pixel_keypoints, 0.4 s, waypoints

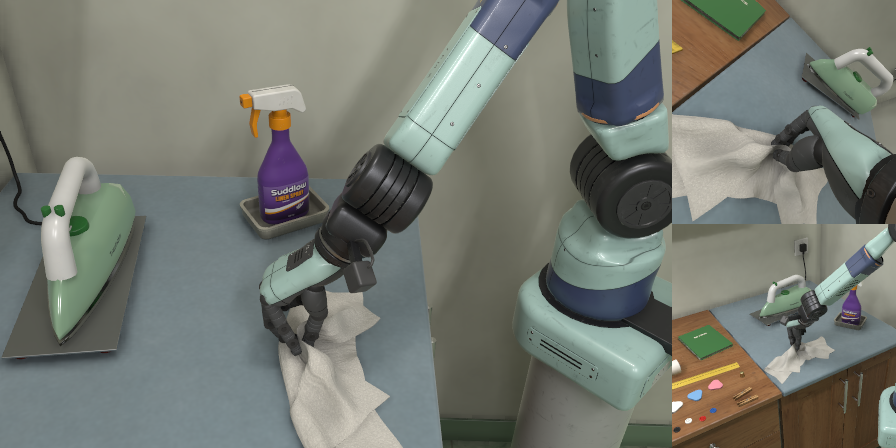R -46 142 844, 6 82 57, -100 2 8, 0, tips 16 37 125, 27 49 125, 9 52 126, -10 43 56, -22 42 51. Camera 635, 0 -82 -57

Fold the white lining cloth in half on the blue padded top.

R459509453479632457458632458t502529487i493488495m496486492r500500500l500500500
